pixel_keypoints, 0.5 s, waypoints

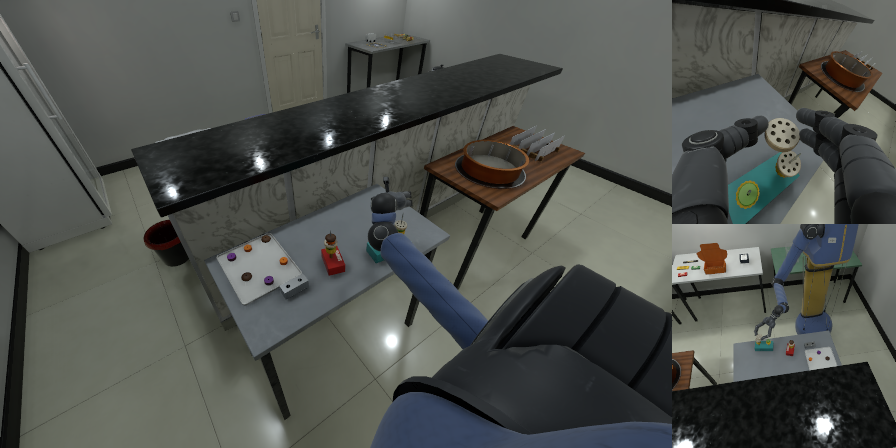R 219 -95 1156, 29 -15 95, 95 -4 -30, 38, tips 0 -32 176, 15 25 177, -15 32 178. Base. Head -38 42. Camera 955, 0 -74 -67

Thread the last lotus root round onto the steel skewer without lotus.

R553464500551461498563461502t500504499i500500500m500494499 B500500500
